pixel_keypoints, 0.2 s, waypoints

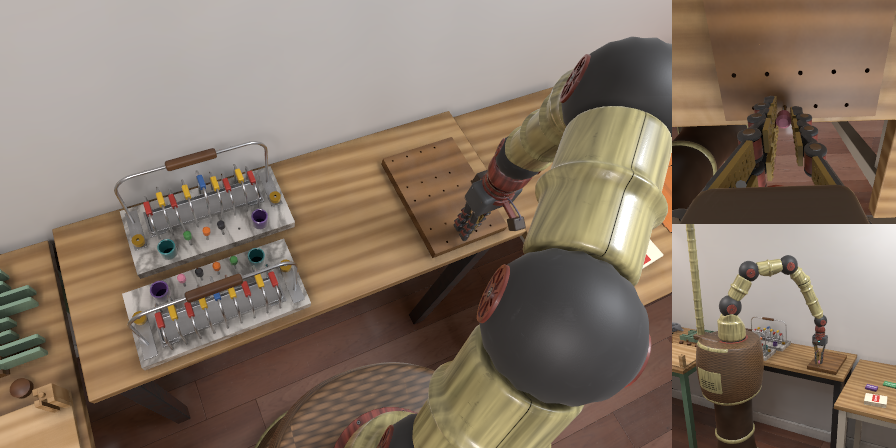R 295 7 1110, -10 45 89, 91 -32 26, 14. Base. Camera 1005, 10 -45 -89

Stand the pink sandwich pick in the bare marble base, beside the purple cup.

R649464500625506501633501498 B500500500
